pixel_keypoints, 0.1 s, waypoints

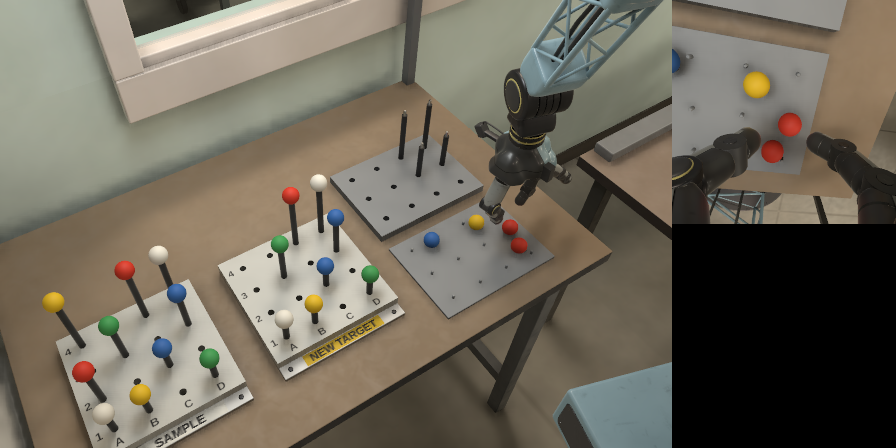R 335 -37 1169, 6 62 78, 79 -51 35, 43, tips 0 -35 176, 30 125 157, 0 32 179, -30 124 157. Base. Camera 1762, -2 -65 -76

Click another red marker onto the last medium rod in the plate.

R687410506666486507686464505t500500500i500499501m500500500r500500500 B499500500
